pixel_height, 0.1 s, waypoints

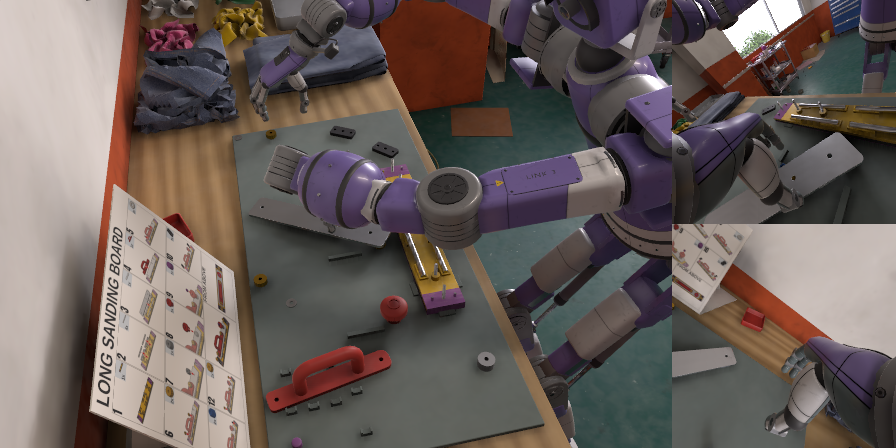R -161 753 1126, 0 100 0, -98 0 -20, 66, tips 15 6 124, 21 87 125, 4 88 125, -13 88 122. L -48 851 908, 9 100 2, -43 6 -90, 45, tips 15 -6 125, 15 -88 126, 6 -43 74, -10 -41 66. Base. Camera 915, -5 70 72, 100 7 0

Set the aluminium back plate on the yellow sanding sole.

R283110162500500500499t500501500i501500501r500500500 L339211064500500500499t501500500i500501500m499500500r500500500 B526484500
